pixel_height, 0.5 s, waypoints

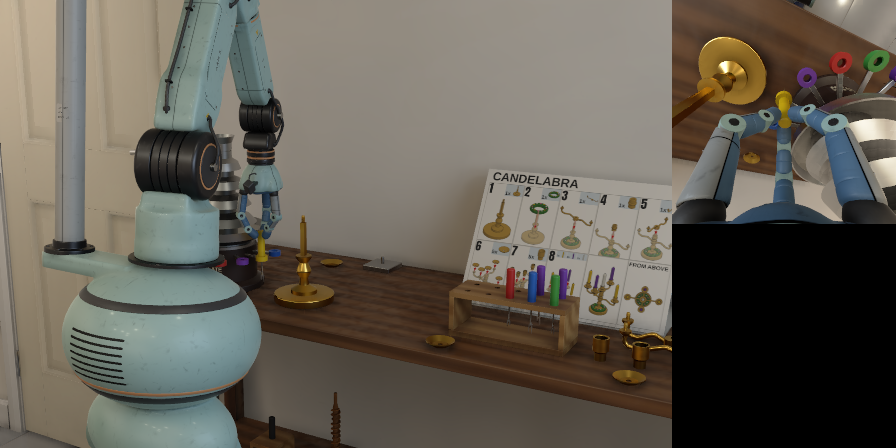R -162 485 1930, -1 100 0, -75 -1 66, 11, tips 0 -12 146, 12 7 146, -12 7 146. Base. Camera 626, 0 24 97, 100 0 0

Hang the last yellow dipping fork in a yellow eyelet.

R260231141500500500514t500492500i506504500m494504501 B500500500
